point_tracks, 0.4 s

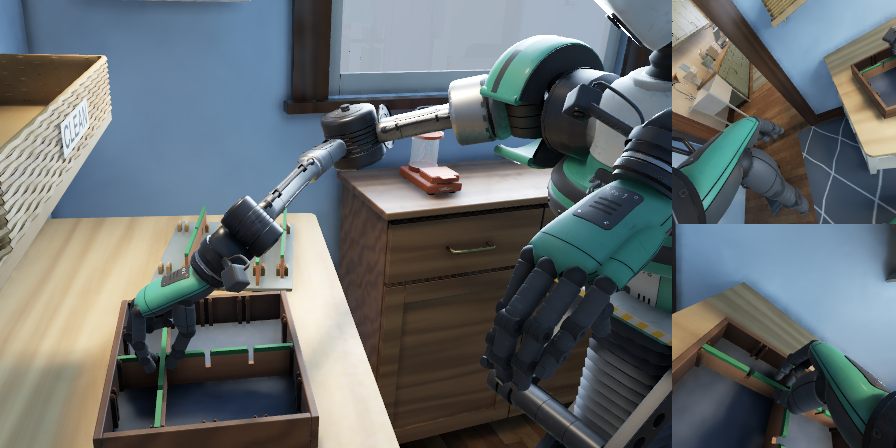R -235 181 853, -14 93 35, -98 -8 -19, 10, tips 14 33 125, 23 58 126, 2 58 125, -10 43 56, -22 42 51. L 174 94 517, -4 92 39, 87 -16 46, 96, tips 15 12 123, 21 -106 124, 4 -106 125, -13 -107 122, -28 -104 102. Camera 569, 4 -92 -38
0: (163.2, 277.8, 0.812)
1: (170.5, 359.2, 0.856)
2: (147.0, 358.3, 0.850)
3: (0.014, 0.033, 0.125)
4: (0.023, 0.058, 0.126)
5: (0.002, 0.058, 0.125)
6: (-0.010, 0.043, 0.056)
7: (-0.022, 0.042, 0.051)
10: (579.4, 200.5, 0.470)
11: (599.9, 322.6, 0.543)
12: (496.6, 357.6, 0.490)
13: (0.015, 0.012, 0.123)
14: (0.021, -0.106, 0.124)
15: (0.004, -0.106, 0.125)
16: (-0.013, -0.107, 0.122)
17: (-0.028, -0.104, 0.102)

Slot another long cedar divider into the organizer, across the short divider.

0: (171.3, 240.2, 0.823)
1: (181.6, 322.7, 0.868)
2: (152.2, 321.2, 0.861)
3: (0.015, 0.030, 0.124)
4: (0.023, 0.064, 0.125)
5: (0.007, 0.063, 0.125)
6: (-0.010, 0.041, 0.062)
7: (-0.022, 0.039, 0.058)
10: (579.4, 200.1, 0.470)
11: (599.8, 322.3, 0.544)
12: (496.6, 357.1, 0.490)
